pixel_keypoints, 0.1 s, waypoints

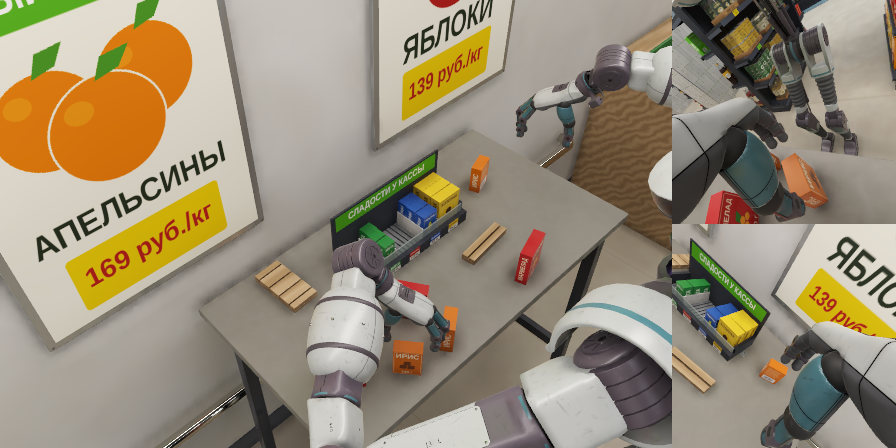R 547 -235 1708, 5 71 71, -85 -34 40, 97, tips 21 -1 153, 34 117 155, 9 117 155. L 167 255 1452, 6 70 72, -98 -8 15, 86, tips 21 -5 153, 34 -111 155, 9 -111 155. Base. Camera 1338, -5 -71 -70

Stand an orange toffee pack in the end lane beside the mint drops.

R714308501728375500682355502t500500500i500501500m501501500 L575622503551668502595674503t500500500i500500500m500500500 B500500500
